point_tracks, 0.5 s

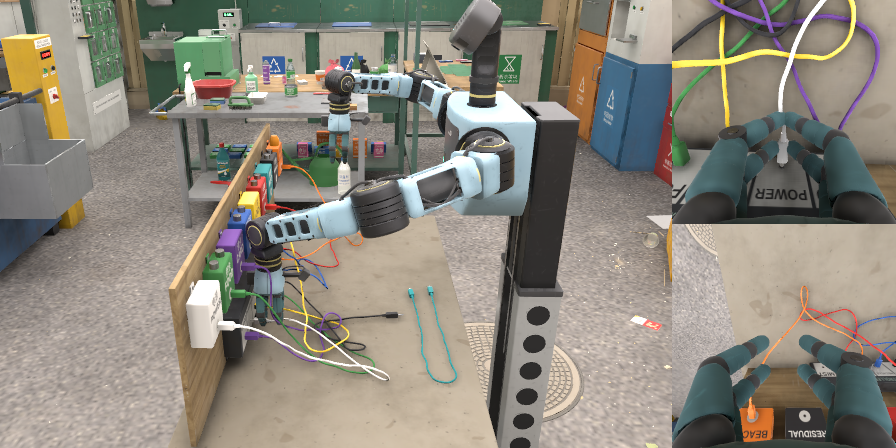R 9 -204 1810, -1 92 40, -5 40 -91, 30, tips 18 -23 131, 19 23 131, -19 23 131, -19 -24 131. L -148 216 1380, 1 92 40, 0 40 -92, 0, tips 18 6 130, 19 -5 130, -19 -12 130, -19 10 130. Base. Camera 1657, -1 -92 -40
0: (338.4, 115.9, 1.761)
1: (338.3, 152.8, 1.832)
2: (337.6, 157.8, 1.787)
3: (0.018, -0.023, 0.131)
4: (0.019, 0.023, 0.131)
5: (-0.019, 0.023, 0.131)
6: (-0.019, -0.024, 0.131)
10: (267.9, 270.9, 1.332)
11: (270.2, 319.6, 1.371)
12: (271.0, 314.8, 1.389)
13: (0.018, 0.006, 0.130)
14: (0.019, -0.005, 0.130)
15: (-0.019, -0.012, 0.130)
16: (-0.019, 0.010, 0.130)
base: (0.000, 0.000, 0.000)

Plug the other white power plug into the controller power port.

0: (338.7, 115.8, 1.761)
1: (338.5, 152.7, 1.832)
2: (337.8, 157.7, 1.786)
4: (0.019, 0.024, 0.131)
6: (-0.019, -0.023, 0.131)
10: (263.4, 270.7, 1.332)
11: (265.7, 319.3, 1.371)
12: (266.6, 314.6, 1.390)
13: (0.019, -0.029, 0.101)
14: (0.019, 0.041, 0.079)
15: (-0.019, 0.035, 0.083)
16: (-0.019, -0.037, 0.082)
